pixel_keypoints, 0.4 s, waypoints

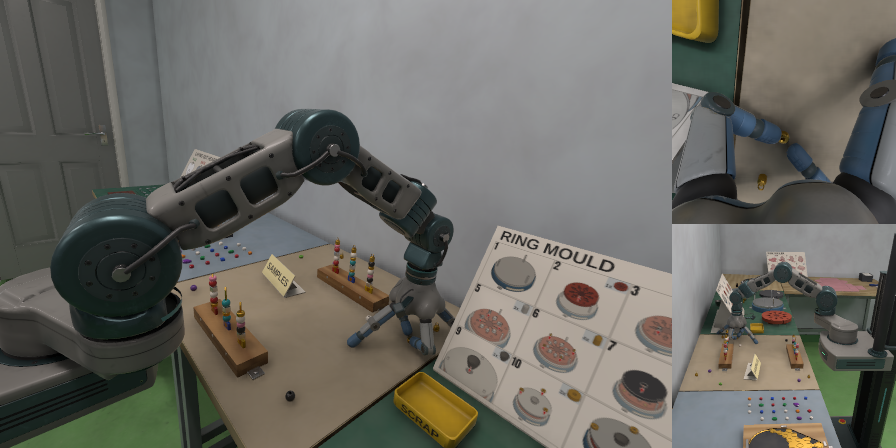R 158 259 695, -6 95 31, -19 -32 93, 17, tips 0 -18 128, 128 0 134, 0 18 127, -126 0 136. Base. Camera 442, 7 -95 -31

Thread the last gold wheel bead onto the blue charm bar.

R580608502574687511570676493t500507500i496500504m500493500r503500503 B500500500
